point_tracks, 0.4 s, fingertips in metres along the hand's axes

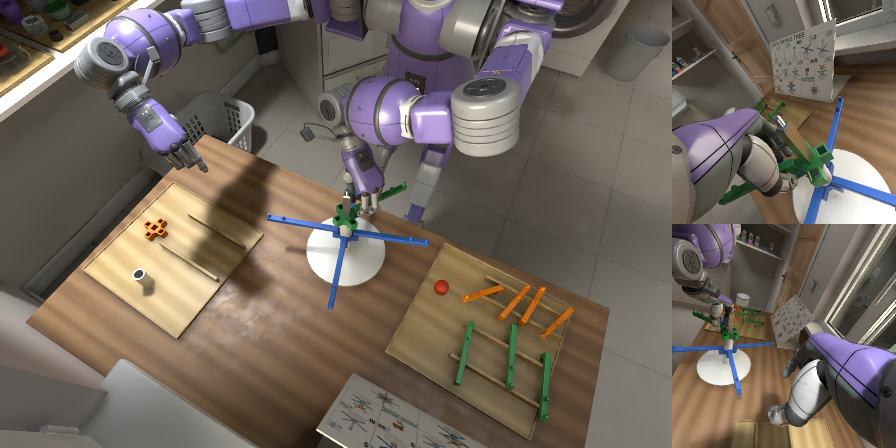R -283 -132 783, 27 44 86, 57 65 -51, 29, tips 15 16 124, 15 77 126, 7 43 74, -10 40 66. L 50 -45 864, -3 57 82, -56 -69 46, 24, tips 15 -27 124, 24 -66 125, 6 -66 126, -10 -40 65. Base. Camera 918, -1 -51 -86
0: (156.6, 117.8, 0.680)
1: (191.2, 151.2, 0.795)
2: (200.5, 164.5, 0.770)
3 thumb: (0.015, 0.016, 0.124)
4 index: (0.015, 0.077, 0.126)
5 middle: (0.007, 0.043, 0.074)
6 ring: (-0.010, 0.040, 0.066)
10: (361.9, 166.0, 0.766)
11: (351.6, 196.6, 0.874)
12: (363.1, 209.6, 0.854)
13 thumb: (0.015, -0.027, 0.124)
14 index: (0.024, -0.066, 0.125)
15 middle: (0.006, -0.066, 0.126)
16 ring: (-0.010, -0.040, 0.065)
base: (0.000, 0.000, 0.000)

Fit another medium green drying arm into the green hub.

0: (156.8, 117.8, 0.680)
1: (191.4, 151.2, 0.795)
2: (200.6, 164.6, 0.771)
3 thumb: (0.015, 0.016, 0.125)
6 ring: (-0.010, 0.041, 0.066)
10: (373.0, 167.6, 0.739)
11: (360.9, 199.0, 0.848)
12: (373.0, 212.4, 0.828)
13 thumb: (0.014, -0.027, 0.124)
15 middle: (0.007, -0.066, 0.126)
16 ring: (-0.010, -0.040, 0.066)
